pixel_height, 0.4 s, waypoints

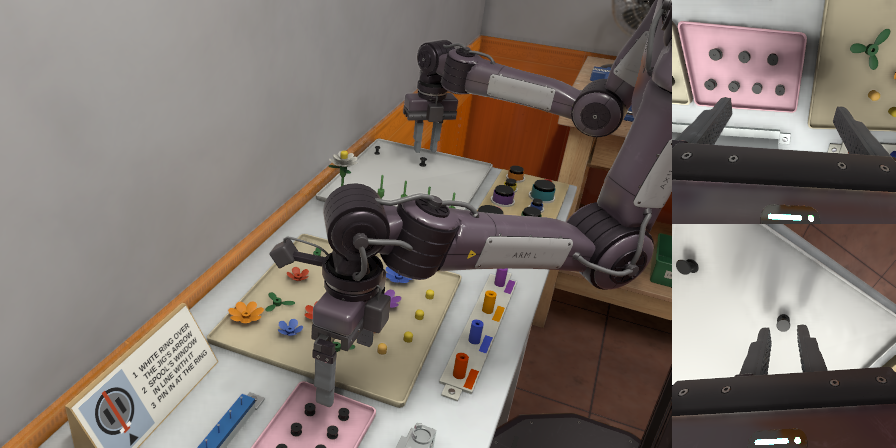R 234 609 1399, 0 100 0, 99 0 17, 28. L 39 571 621, 0 100 0, 43 0 90, 110. Base. Camera 662, 2 51 86, 100 -5 0

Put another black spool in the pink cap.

R423153033500500500500 L345363091500500500500
